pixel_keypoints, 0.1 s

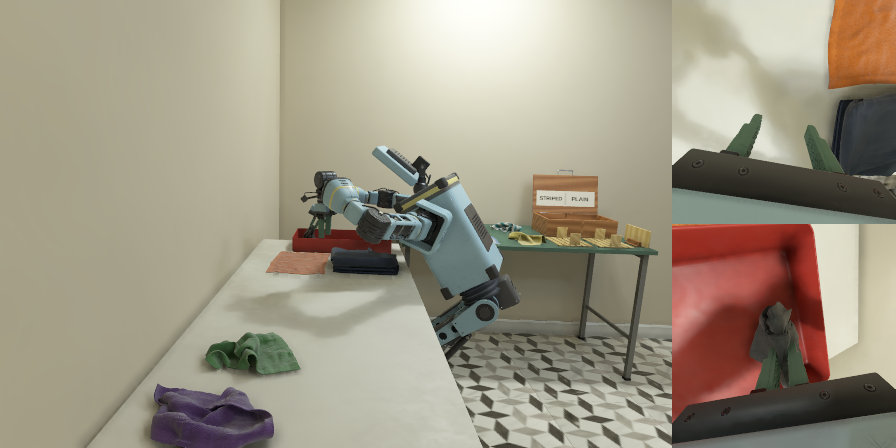R -128 28 2546, -46 87 19, -89 -46 -4, 11. L -44 36 1886, -2 98 18, 34 -16 93, 60. Base. Camera 597, 3 -98 -19

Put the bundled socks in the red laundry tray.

R487480501478510501475508501 L488467500491510500484515500 B500500500
